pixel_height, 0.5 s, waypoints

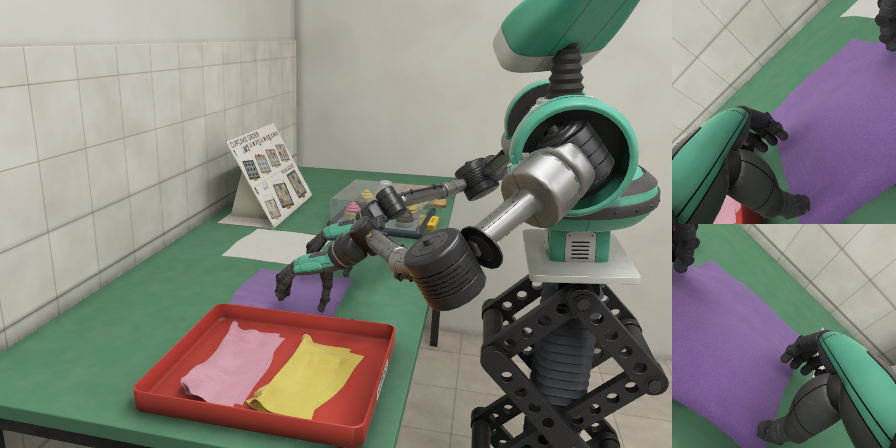R -8 548 1376, -22 97 5, -97 -22 12, 73, tips 15 3 125, 21 91 125, 4 91 125, -13 90 122, -27 89 109. L -60 548 1187, -22 97 7, 91 23 -34, 70, tips 15 -5 125, 21 -88 126, 4 -91 125, -13 -88 122, -28 -89 109. Base. Camera 585, 1 30 95, 100 -2 0

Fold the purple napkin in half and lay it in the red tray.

R312265033495498483499t500500500i499500500m500500500r500501500l500504499 L288297034496498483503t500502499i500498499m500499500r500497500l500497499 B500500500
